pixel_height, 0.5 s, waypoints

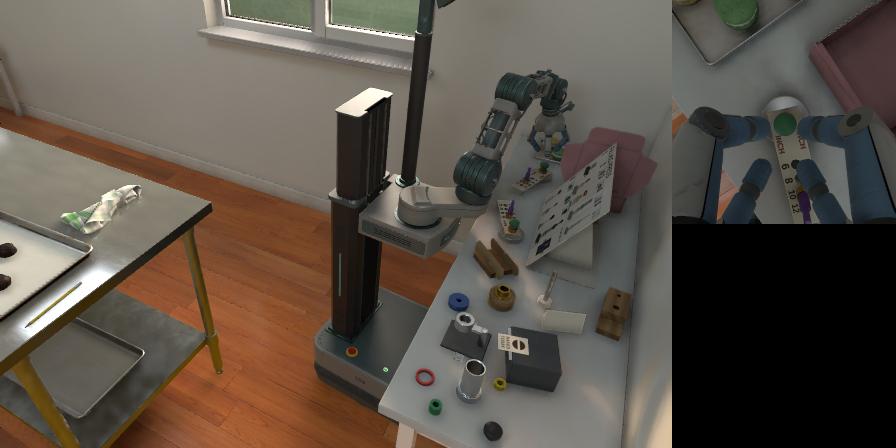R 801 878 1631, 23 96 15, -28 21 -94, 42, tips 0 -30 157, 30 0 157, 0 31 157, -31 0 158. Base. Camera 1017, 0 61 80, 100 0 0

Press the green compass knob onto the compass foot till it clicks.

R542146152510500485501t500500500i500500500m500500500r500500500 B500500500
